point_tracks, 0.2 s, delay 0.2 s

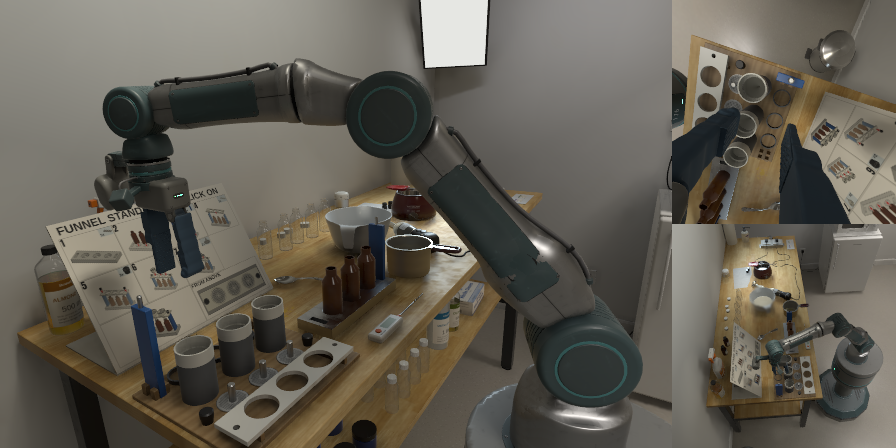R -282 67 738, 5 95 31, -84 -13 53, 54. Base. Camera 484, -4 -96 -29
0: (153.9, 193.6, 0.701)
1: (180.8, 267.4, 0.719)
2: (152.8, 259.5, 0.758)
base: (0.000, 0.000, 0.000)

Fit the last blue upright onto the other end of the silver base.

0: (109.2, 201.5, 0.656)
1: (138.6, 280.3, 0.673)
2: (111.0, 271.1, 0.712)
